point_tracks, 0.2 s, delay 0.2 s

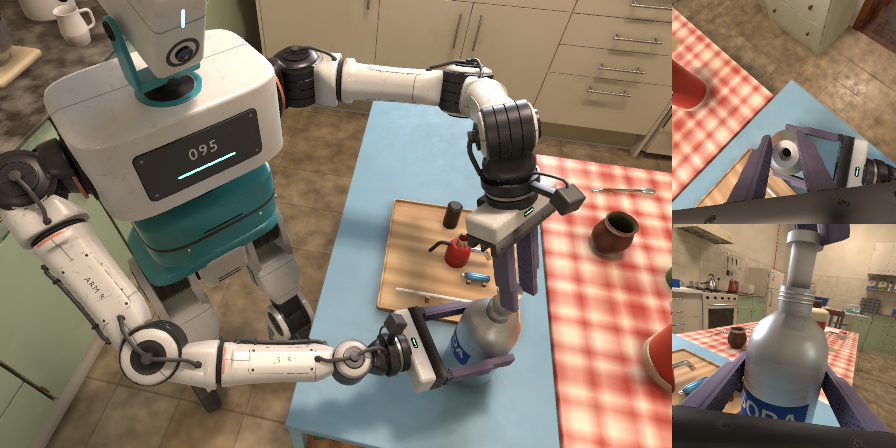R 271 189 784, 96 -13 25, 26 75 -61, 96. L 268 102 656, 27 82 51, -78 49 -38, 34. Base. Camera 1677, 0 -63 -78
0: (427.3, 344.5, 0.754)
1: (474.7, 302.6, 0.819)
2: (505.8, 361.9, 0.748)
10: (512.6, 225.6, 0.595)
11: (506.3, 302.7, 0.645)
12: (529.2, 282.6, 0.666)
base: (0.000, 0.000, 0.000)

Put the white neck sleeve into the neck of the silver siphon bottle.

0: (427.2, 344.4, 0.754)
1: (475.9, 304.8, 0.816)
2: (504.2, 359.0, 0.751)
10: (505.0, 239.9, 0.621)
11: (501.6, 311.2, 0.673)
12: (519.8, 295.1, 0.690)
